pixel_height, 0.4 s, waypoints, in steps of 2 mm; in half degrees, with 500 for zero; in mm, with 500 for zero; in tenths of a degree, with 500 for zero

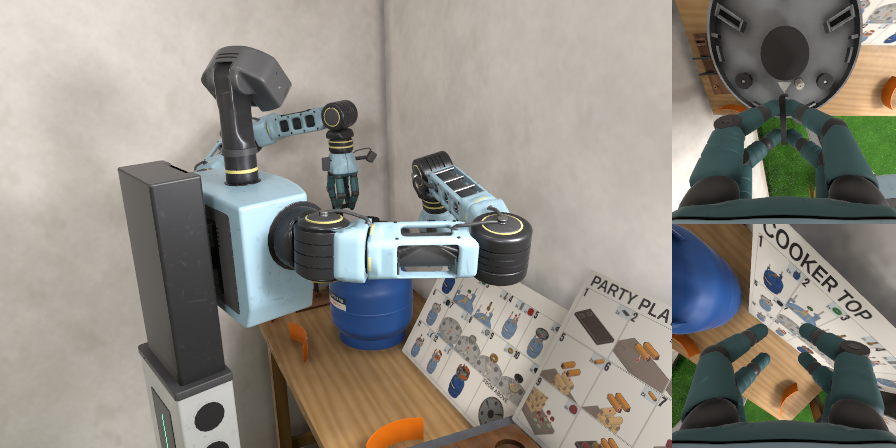R 213 474 1177, 14 96 24, 86 0 -50, 32, tips 19 -24 131, 19 24 131, -19 24 131, -19 -24 131. L -2 392 1362, -1 100 0, 34 0 -94, 0, tips 19 7 131, 19 -10 131, -19 -8 130, -19 8 130. Base. Camera 1466, -2 31 95, 100 5 0

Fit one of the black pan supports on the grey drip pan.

R442257496500500500499t500501500i500500500m500500500r500500500 L343209530501503499500t500486493i500524487m500522488r500479488 B500500500
